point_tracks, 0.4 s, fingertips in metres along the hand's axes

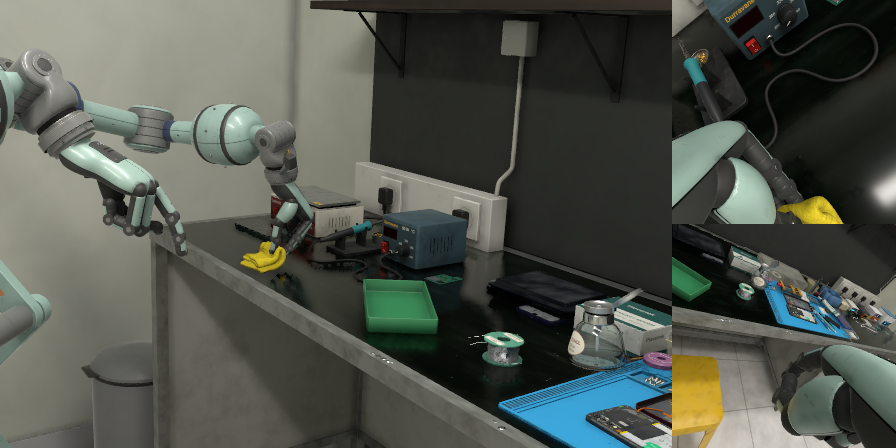R -250 30 980, -3 97 23, 99 5 -10, 0, tips 33 78 94, 29 109 121, 5 40 64, -10 38 59. L -106 51 1602, -39 92 -2, -73 -32 -60, 4, tips 14 -31 125, 24 -49 125, 6 -50 126, -10 -43 56. Camera 460, 4 -97 -23
0: (122.9, 148.6, 0.952)
1: (118.2, 247.8, 0.981)
2: (134.4, 248.7, 0.979)
3 thumb: (0.033, 0.078, 0.094)
4 index: (0.029, 0.109, 0.121)
5 middle: (0.005, 0.040, 0.064)
6 ring: (-0.010, 0.038, 0.059)
10: (304.8, 192.5, 1.604)
11: (276.1, 247.1, 1.595)
12: (285.5, 250.8, 1.609)
13 thumb: (0.014, -0.031, 0.125)
14 index: (0.024, -0.049, 0.125)
15 middle: (0.006, -0.050, 0.126)
16 ring: (-0.010, -0.043, 0.056)

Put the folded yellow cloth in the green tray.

0: (123.0, 148.4, 0.952)
1: (118.4, 247.6, 0.981)
2: (134.6, 248.5, 0.979)
4 index: (0.029, 0.109, 0.122)
10: (303.4, 181.4, 1.595)
11: (275.2, 236.4, 1.587)
12: (283.2, 239.7, 1.599)
13 thumb: (0.017, -0.052, 0.119)
14 index: (0.021, -0.041, 0.122)
15 middle: (0.006, -0.043, 0.122)
